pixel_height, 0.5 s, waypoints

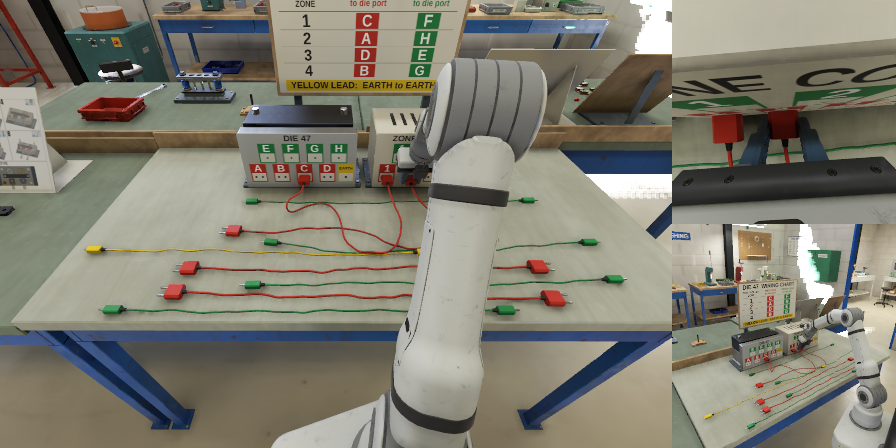R 213 497 727, 0 90 43, 100 0 1, 33. Base. Camera 550, 0 68 74, 100 0 0

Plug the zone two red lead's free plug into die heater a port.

R410178054499500500510
